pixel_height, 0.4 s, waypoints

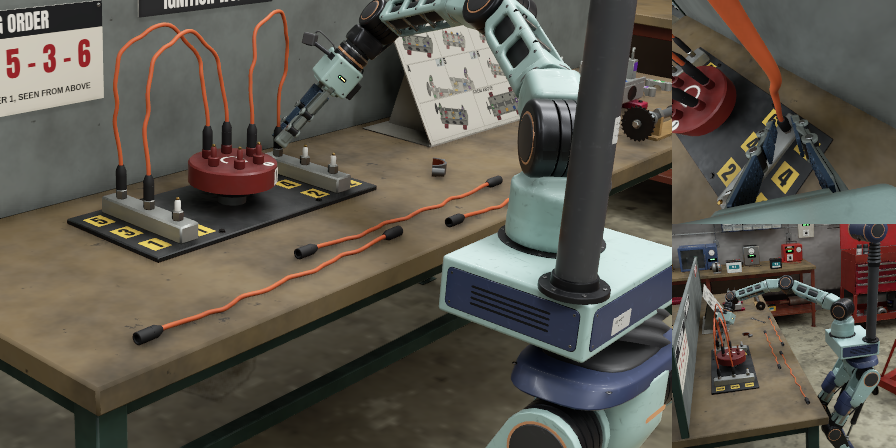R -68 574 2041, -62 78 -12, -19 0 98, 28. Base. Camera 659, 2 35 94, 100 -5 0

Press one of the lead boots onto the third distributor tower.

R339122118467534480508 B500500500
